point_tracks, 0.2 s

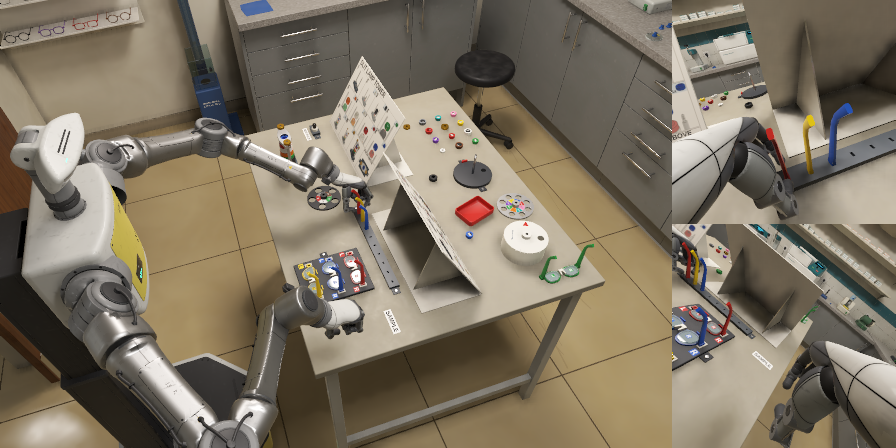R 22 267 1306, 7 67 74, 90 -35 24, 12, tips 16 31 122, 18 71 123, 7 46 80, -11 43 71. L 76 -49 1752, 19 88 44, -94 29 -18, 11, tips 16 -31 122, 18 -71 124, 7 -47 80, -11 -43 72. Base. Camera 1298, -7 -67 -74
0: (341.0, 302.3, 1.217)
1: (338.0, 331.2, 1.303)
2: (349.3, 326.2, 1.310)
3: (0.016, 0.031, 0.122)
4: (0.018, 0.071, 0.123)
5: (0.007, 0.046, 0.080)
6: (-0.011, 0.043, 0.071)
10: (351.4, 176.2, 1.699)
11: (353.2, 210.0, 1.749)
12: (361.8, 207.3, 1.755)
13: (0.016, -0.031, 0.122)
14: (0.018, -0.071, 0.124)
15: (0.007, -0.047, 0.080)
16: (-0.011, -0.043, 0.072)
base: (0.000, 0.000, 0.000)

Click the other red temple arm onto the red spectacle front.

0: (341.0, 302.3, 1.217)
1: (338.0, 331.2, 1.303)
2: (349.4, 326.1, 1.310)
5: (0.007, 0.047, 0.080)
10: (351.5, 176.1, 1.699)
11: (353.4, 209.9, 1.749)
12: (361.9, 207.3, 1.755)
13: (0.016, -0.033, 0.122)
14: (0.018, -0.069, 0.124)
15: (0.007, -0.047, 0.081)
16: (-0.011, -0.044, 0.072)
